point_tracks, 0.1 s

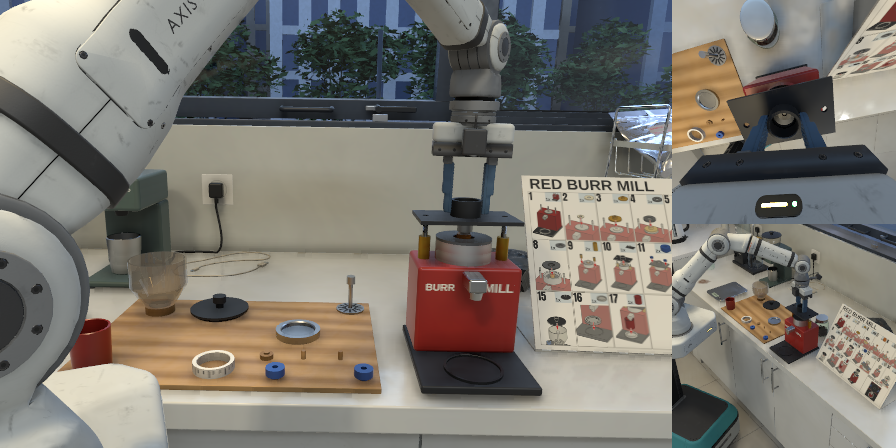R 196 -29 736, -2 98 22, 99 5 -14, 44. Base. Camera 1158, 2 -98 -21
0: (471.7, 122.5, 0.711)
1: (443.6, 202.7, 0.741)
2: (486.9, 204.7, 0.732)
base: (0.000, 0.000, 0.000)

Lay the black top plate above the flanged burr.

0: (472.0, 129.7, 0.712)
1: (447.2, 209.6, 0.742)
2: (483.7, 211.4, 0.734)
base: (0.000, 0.000, 0.001)
